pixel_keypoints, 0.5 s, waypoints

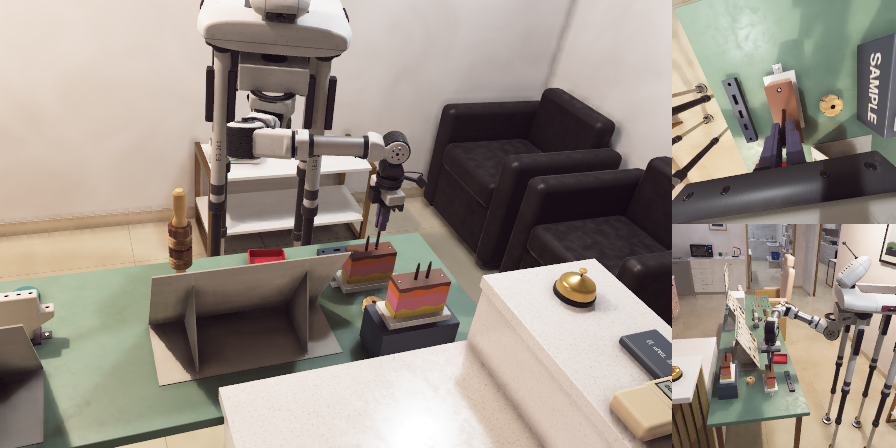R 116 2 1628, -12 83 55, 35 55 -76, 7. Base. Camera 1061, 12 -83 -55

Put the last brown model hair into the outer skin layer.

R550445504541501502545507506 B500500500
